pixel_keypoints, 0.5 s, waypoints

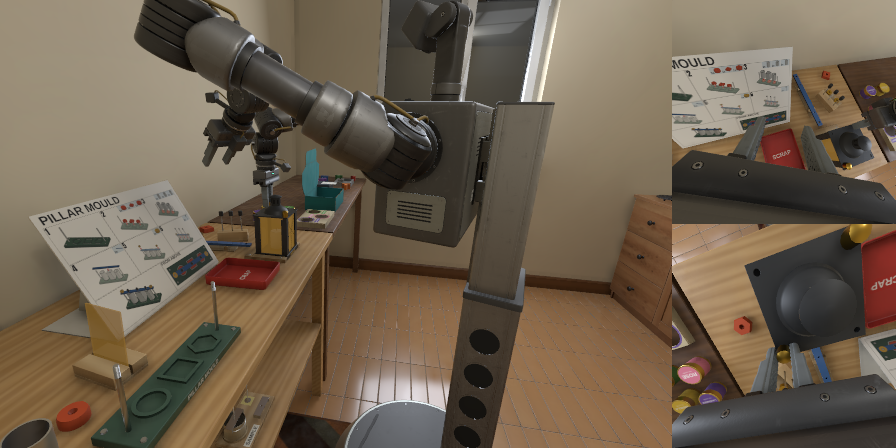R -244 -76 1220, -2 95 30, -26 29 -92, 18. L -312 -168 896, -56 57 60, 60 -22 77, 50. Base. Camera 1267, 2 -95 -30

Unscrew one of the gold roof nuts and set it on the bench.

R430417500429466491433468509 L398352500 B500500500
